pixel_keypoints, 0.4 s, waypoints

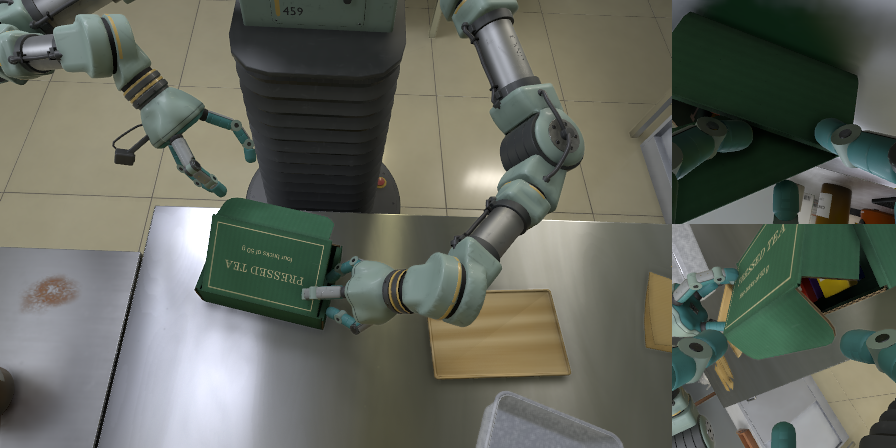R -174 -76 714, 59 71 39, -1 -47 88, 80, tips 0 -48 147, 41 24 147, -42 24 147. L -16 114 736, -66 14 74, 37 92 15, 46, tips 0 31 147, 26 -16 146, -28 -14 147. Base. Camera 789, 2 -45 -89

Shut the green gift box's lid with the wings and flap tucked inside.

R346338497395451494407412500t500500500i500500500m500500500 L541599509495624507483582511t500500500i503504501m513500497 B500500500
